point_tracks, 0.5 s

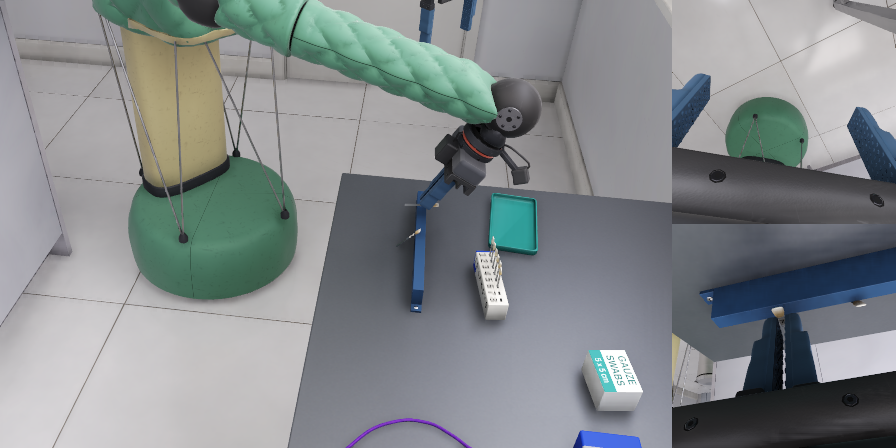R 154 -42 1168, -51 63 59, -12 63 -77, 5. L 209 -364 1333, -3 78 63, -73 41 -55, 110. Camera 755, 3 -78 -62
0: (472.9, 147.9, 1.098)
1: (427.7, 193.4, 1.178)
2: (427.5, 202.2, 1.159)
10: (453.9, -33.3, 1.258)
11: (422.6, 39.8, 1.298)
12: (466.8, 21.8, 1.369)

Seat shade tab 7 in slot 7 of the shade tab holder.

0: (459.2, 140.6, 1.043)
1: (437.7, 195.6, 1.133)
2: (437.8, 206.3, 1.113)
10: (453.5, -33.4, 1.258)
11: (422.3, 39.7, 1.297)
12: (466.5, 21.6, 1.369)
